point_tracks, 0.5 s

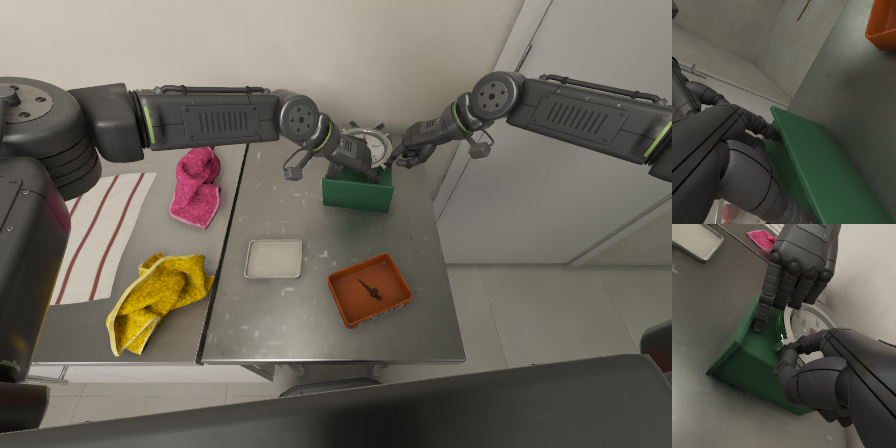R 156 -117 612, 0 54 84, -95 -27 18, 0, tips 27 65 80, 24 89 104, 4 34 54, -8 32 49, -18 32 45. L 35 -94 608, 6 28 96, -99 -10 9, 62, tips 13 12 102, 13 -88 104, 5 -36 63, -8 -34 56, -18 -33 50. Base. Head -6 57. Camera 548, 0 -54 -84
0: (425.6, 117.5, 0.511)
1: (415.5, 167.5, 0.610)
2: (405.9, 165.2, 0.614)
3: (0.027, 0.065, 0.080)
4: (0.024, 0.089, 0.104)
5: (0.004, 0.034, 0.054)
6: (-0.008, 0.032, 0.049)
7: (-0.018, 0.032, 0.045)
10: (352.1, 145.9, 0.494)
11: (332.4, 175.3, 0.612)
12: (372.3, 178.9, 0.605)
13: (0.013, 0.012, 0.102)
14: (0.013, -0.088, 0.104)
15: (0.005, -0.036, 0.063)
16: (-0.008, -0.034, 0.056)
17: (-0.018, -0.033, 0.050)
base: (0.000, 0.000, 0.000)
head: (-0.111, 0.998)

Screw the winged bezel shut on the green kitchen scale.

0: (432.9, 102.6, 0.497)
1: (421.4, 156.3, 0.597)
2: (411.5, 154.1, 0.600)
4: (0.041, 0.103, 0.094)
6: (-0.008, 0.031, 0.050)
10: (353.5, 150.7, 0.503)
11: (336.8, 179.3, 0.621)
12: (367.5, 182.3, 0.616)
13: (0.021, -0.008, 0.108)
14: (0.015, -0.076, 0.108)
